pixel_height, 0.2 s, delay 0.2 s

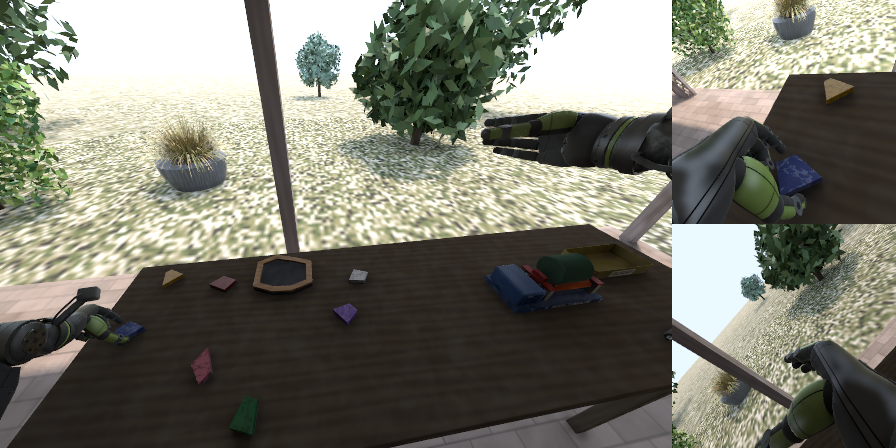R 259 87 397, -85 15 51, 52 8 85, 96, tips 15 -12 123, 21 106 124, 4 106 125, -13 107 122, -28 104 102. L -539 537 306, 24 94 23, 73 -1 -69, 37, tips 15 -10 124, 15 -82 126, 6 -43 75, -10 -40 66, -21 -39 59. Base. Camera 567, 0 58 82, 100 0 0

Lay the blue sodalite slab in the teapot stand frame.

R490129480 L123329019500500500495t500494500i500505500m500500499r500500499l500500500 B500500500
